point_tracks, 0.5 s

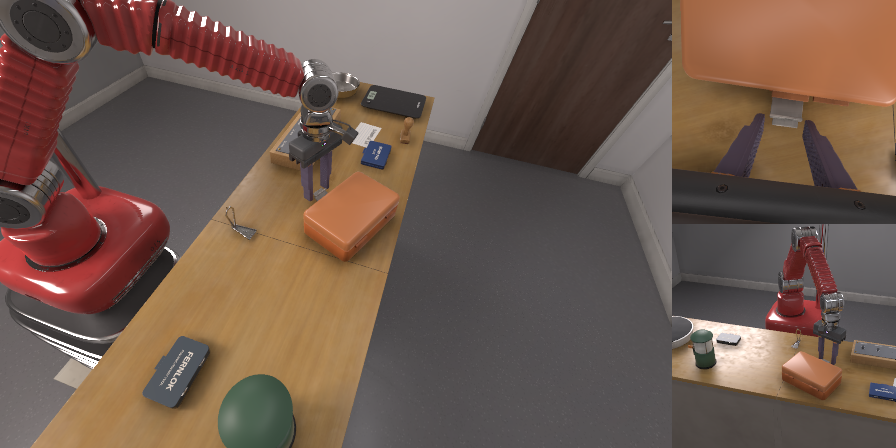R -50 -90 835, -4 65 76, -65 56 -52, 51. Camera 1521, 5 -65 -76
0: (315.6, 149.9, 0.744)
1: (324.8, 181.5, 0.853)
2: (306.2, 195.3, 0.817)

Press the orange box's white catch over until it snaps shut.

0: (290.9, 147.5, 0.771)
1: (314.7, 183.5, 0.856)
2: (295.8, 197.4, 0.820)
